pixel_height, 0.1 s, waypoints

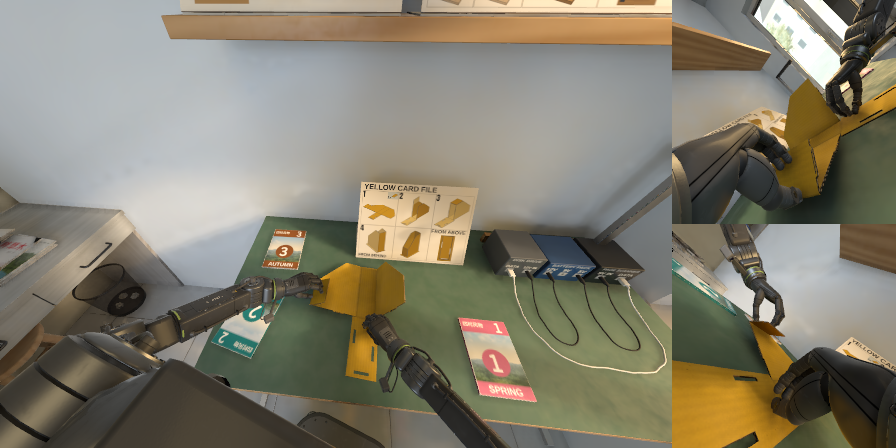R 99 717 269, -26 86 43, -43 -50 75, 4, tips 12 32 103, 18 48 105, 3 49 105, -10 49 102, -23 51 92. L -66 677 368, 54 82 18, -78 57 -26, 29, tips 10 -16 105, 18 -57 105, 3 -58 105, -10 -58 102, -23 -60 92. Base. Head 22 44. Camera 735, 0 70 71, 100 0 0

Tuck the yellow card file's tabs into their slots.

R367329011499500500523t502477503i500500500m500500500r500501500l500500500 L332280143500500499485t506492499i499500500m500501500r500500500l500500500 B500500500
